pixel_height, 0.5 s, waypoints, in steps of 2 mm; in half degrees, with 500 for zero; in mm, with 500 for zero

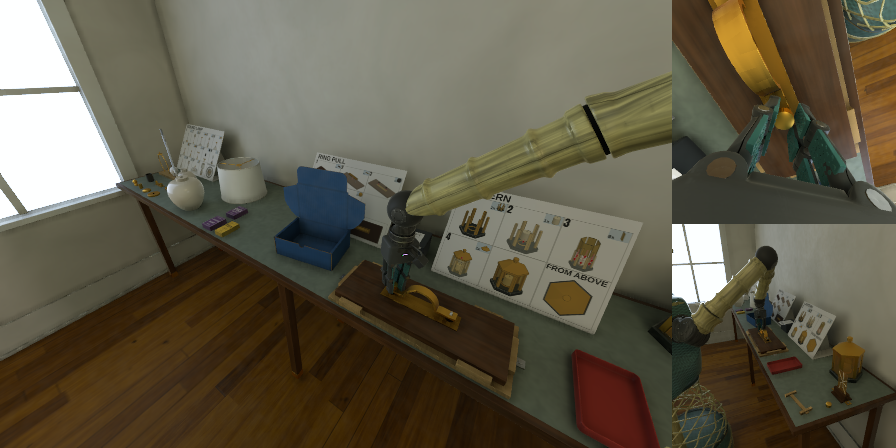R 161 512 527, 0 100 1, -97 0 -25, 22. Camera 1349, 0 52 85, 100 0 0

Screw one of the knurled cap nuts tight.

R393280419500603500490
